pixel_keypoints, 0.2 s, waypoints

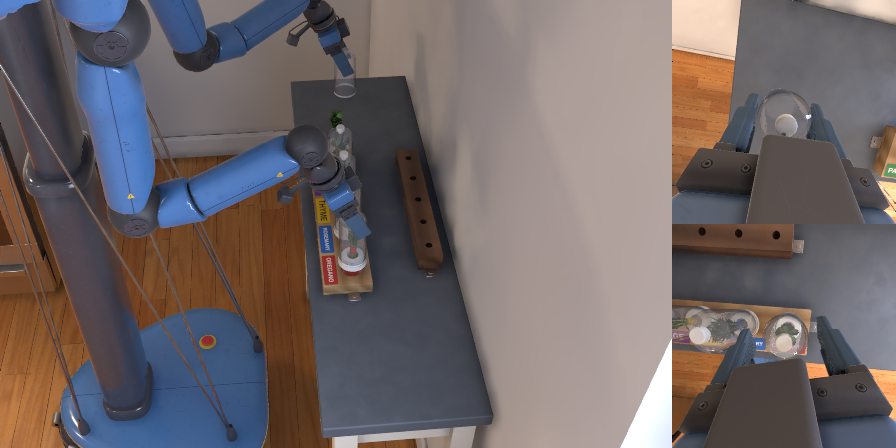R 35 -13 1606, 39 55 74, 33 67 -67, 73. L 24 -403 2089, 40 62 67, 9 70 -70, 58. Base. Camera 2147, 0 -71 -71

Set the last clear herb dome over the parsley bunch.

R492417485 L488193478509262480507238478 B500500500
